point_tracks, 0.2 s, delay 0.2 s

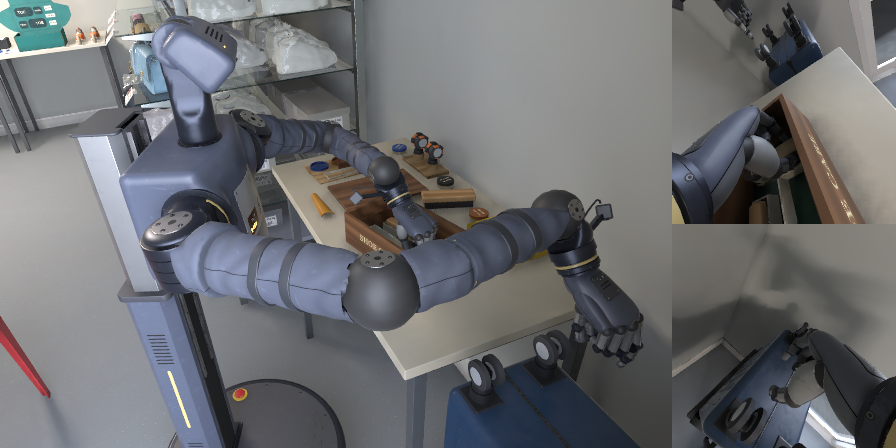R 405 188 740, 7 84 53, 56 41 -72, 30, tips 15 16 124, 15 78 126, 6 44 74, -10 40 66, -22 39 60. L 187 85 1129, 15 89 44, -56 -29 78, 15, tips 15 -26 124, 15 -66 125, 7 -45 63, -10 -43 56, -22 -42 51. Base. Camera 727, -6 -84 -53
0: (619.2, 285.3, 0.676)
1: (584.4, 336.6, 0.758)
2: (615.7, 356.0, 0.722)
3: (0.015, 0.016, 0.124)
4: (0.015, 0.078, 0.126)
5: (0.006, 0.044, 0.074)
6: (-0.010, 0.040, 0.066)
7: (-0.022, 0.039, 0.060)
10: (411.1, 213.5, 1.076)
11: (410.1, 257.0, 1.143)
12: (420.4, 262.2, 1.115)
13: (0.015, -0.026, 0.124)
14: (0.015, -0.066, 0.125)
15: (0.007, -0.045, 0.063)
16: (-0.010, -0.043, 0.056)
17: (-0.022, -0.042, 0.051)
base: (0.000, 0.000, 0.000)

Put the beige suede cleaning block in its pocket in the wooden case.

0: (619.3, 285.3, 0.676)
1: (584.4, 336.5, 0.758)
2: (615.9, 356.0, 0.722)
7: (-0.021, 0.039, 0.060)
10: (411.0, 211.5, 1.075)
11: (409.5, 254.9, 1.142)
12: (420.8, 260.6, 1.112)
13: (0.015, -0.023, 0.124)
14: (0.015, -0.068, 0.125)
